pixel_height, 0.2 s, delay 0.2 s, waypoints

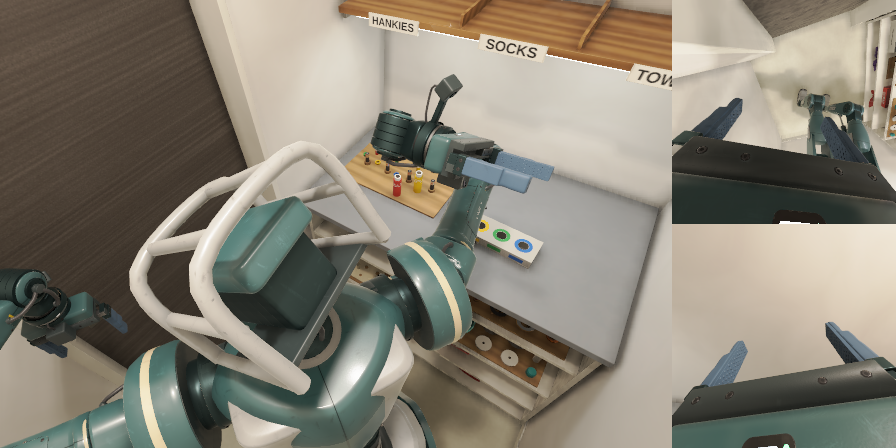R 217 336 344, 76 -10 -65, -60 -49 -63, 110. L -566 692 310, 0 100 0, 92 0 40, 110. Base. Camera 943, -7 76 64, 100 9 0

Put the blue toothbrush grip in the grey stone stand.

R552184603509496508500 L092338251 B500500500
